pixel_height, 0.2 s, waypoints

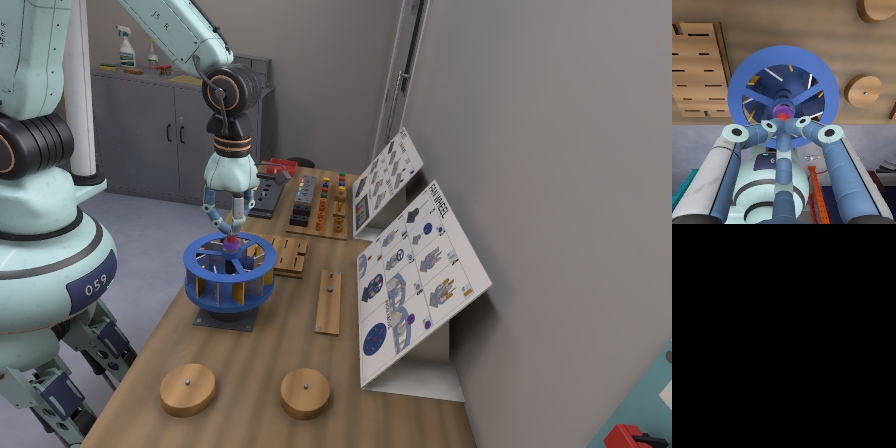R -146 368 614, 0 100 0, -53 0 -85, 1, tips 0 -8 145, 7 4 145, -8 5 145. Base. Camera 569, 7 47 88, 99 -14 0

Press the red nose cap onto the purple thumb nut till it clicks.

R231232190500500500499t500503499i496497498m505497498
